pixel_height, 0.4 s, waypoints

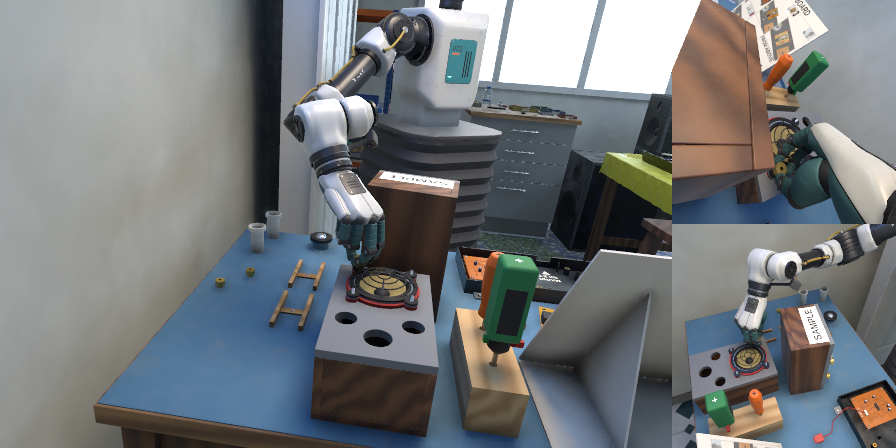R 56 317 674, -1 100 0, 63 1 -78, 4, tips 12 39 122, 25 61 124, 4 55 122, -10 40 60, -21 40 55. Base. Camera 456, 2 36 93, 100 -7 0

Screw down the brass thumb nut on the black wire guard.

R358254142499566499496t508514495i497488496m502497499r500501497l500501497 B500500500
